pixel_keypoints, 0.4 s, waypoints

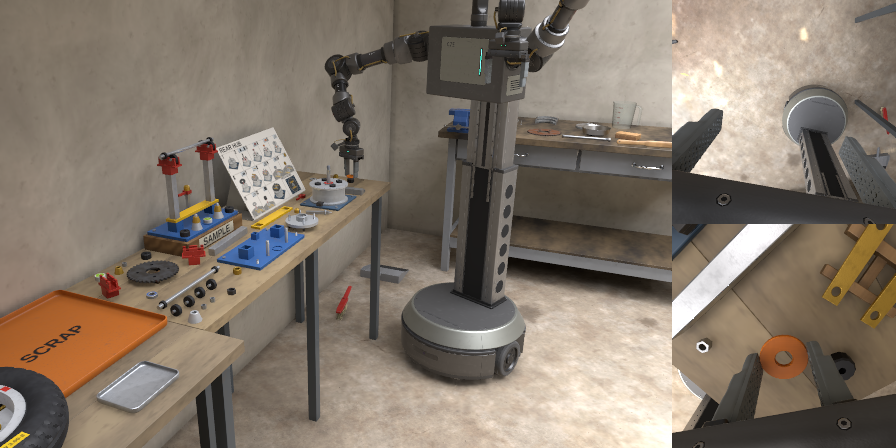R 67 -219 2656, 0 94 35, -66 -26 70, 43. L 521 -441 1872, 0 94 35, -69 -25 68, 110. Base. Camera 785, 0 -94 -35

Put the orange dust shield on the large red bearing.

R510358476515401478507398475 L670226500 B500500500
